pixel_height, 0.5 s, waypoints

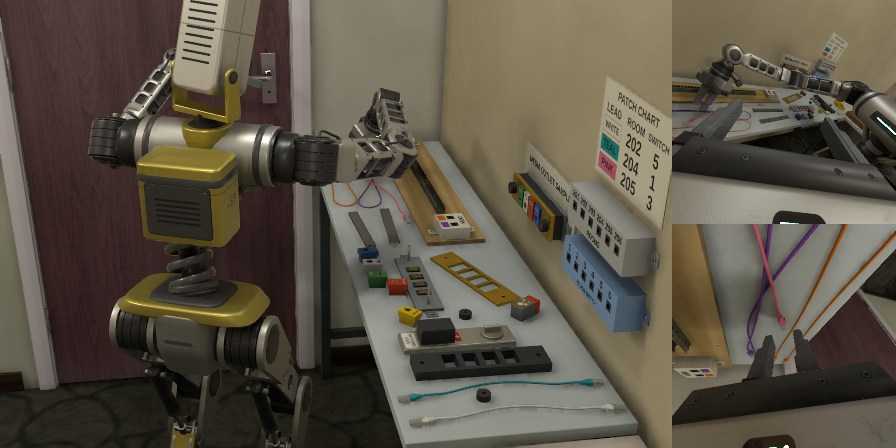R 64 872 2297, -30 86 41, -80 0 -59, 27. L -227 642 2186, 88 15 -46, -43 -18 -88, 110. Base. Camera 939, 0 42 91, 100 0 0

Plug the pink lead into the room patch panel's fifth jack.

R354170015500503500497 L244084297 B500500500
